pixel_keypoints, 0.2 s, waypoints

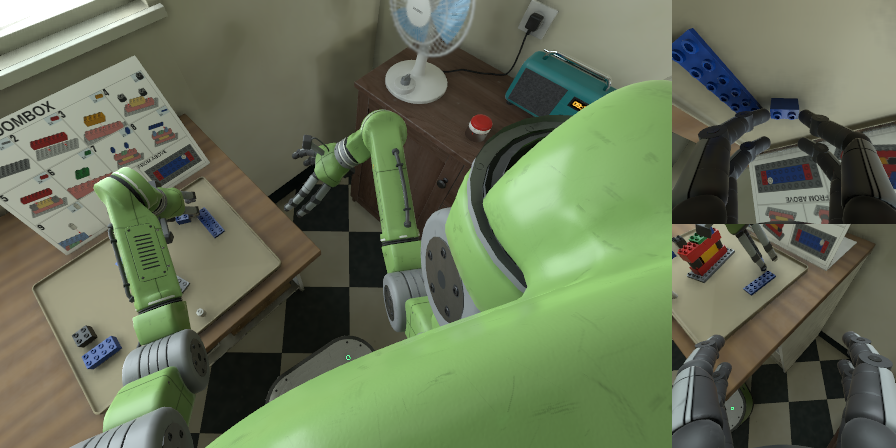R -89 -98 751, -71 29 64, 6 -88 46, 126, tips 18 -74 146, 18 74 147, -18 74 147, -18 -74 147. L -401 -37 803, -13 6 99, -96 24 -14, 31, tips 18 24 146, 18 -24 147, -18 -24 146, -18 25 146. Base. Camera 1534, 0 -46 -89

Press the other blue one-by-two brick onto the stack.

R497406500t499501501i500500500m500500500r500500500 L325470505335482505353476504t500496500i500504500m500505500r500497500 B500500500
